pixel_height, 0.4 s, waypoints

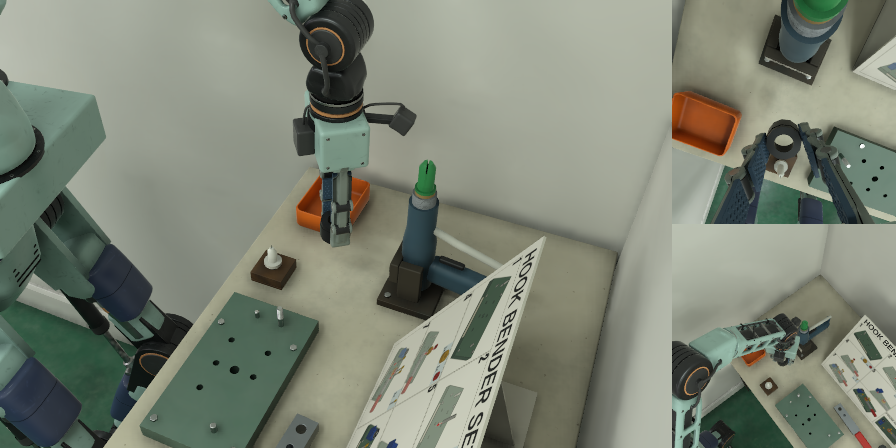R -3 673 717, -1 100 0, 23 0 -97, 41. Base. Camera 791, 0 69 72, 100 0 0

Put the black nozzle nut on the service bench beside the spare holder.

R334258041500578499488
